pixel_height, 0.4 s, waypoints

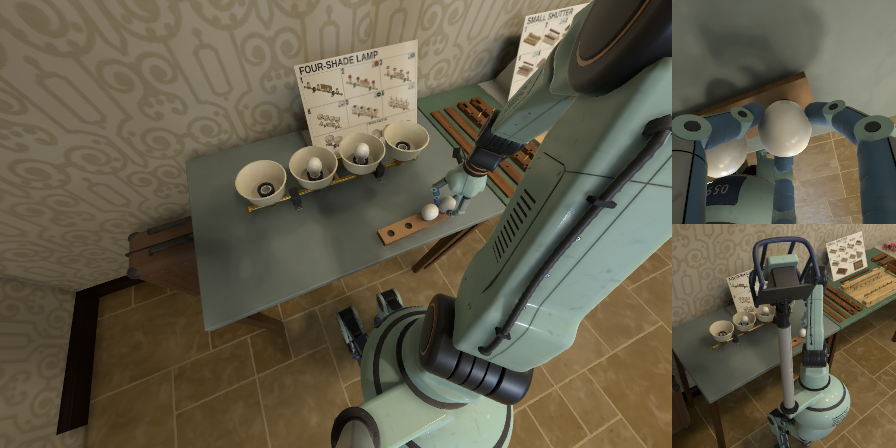R 333 561 370, 0 100 -1, 89 0 -45, 39, tips 0 -27 147, 24 14 147, -24 14 147. Base. Head -22 62. Camera 625, 0 88 47, 100 0 0

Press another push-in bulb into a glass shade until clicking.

R448201073500500501484t500519491i476486487m526486486 B500500500
